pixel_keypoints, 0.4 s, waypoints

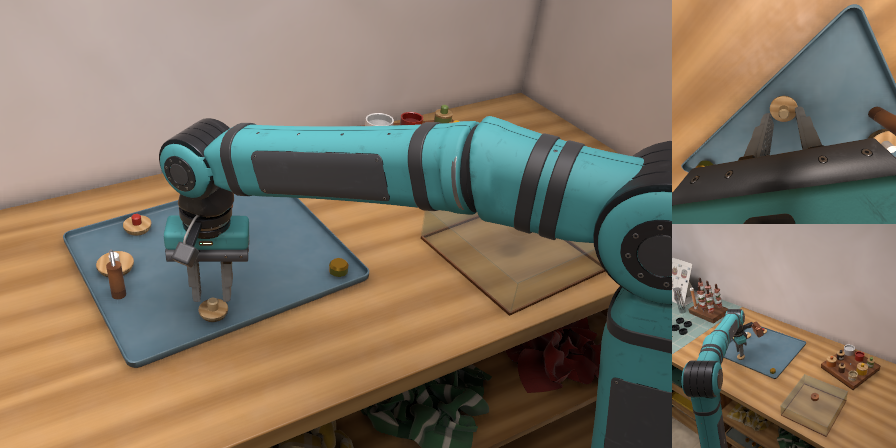R -180 98 1037, -5 81 59, -100 0 -8, 32. Base. Camera 748, 4 -81 -59

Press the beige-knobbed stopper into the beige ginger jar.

R372517513395613512359614512 B500500500
